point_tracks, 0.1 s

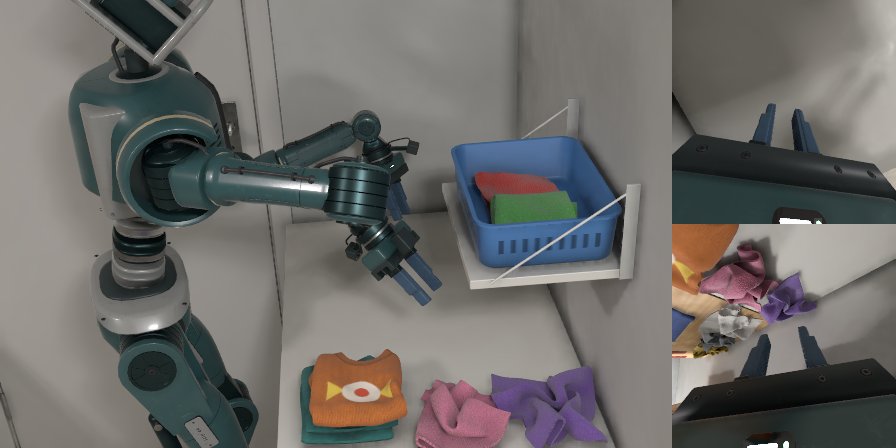R 160 115 1616, 68 74 4, 45 -46 76, 40. L 143 -27 2073, 37 89 25, -55 43 -72, 24. Base. Camera 1845, -8 -88 -48
0: (380.6, 238.5, 1.611)
1: (420.7, 298.4, 1.593)
2: (433.8, 280.5, 1.639)
10: (379.9, 161.7, 2.042)
11: (394.5, 215.0, 2.057)
12: (404.4, 206.6, 2.089)
base: (0.000, 0.000, 0.000)

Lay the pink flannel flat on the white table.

0: (398.9, 259.1, 1.629)
1: (436.7, 319.9, 1.610)
2: (450.6, 301.8, 1.654)
10: (379.8, 162.0, 2.042)
11: (394.4, 215.3, 2.057)
12: (404.3, 206.9, 2.088)
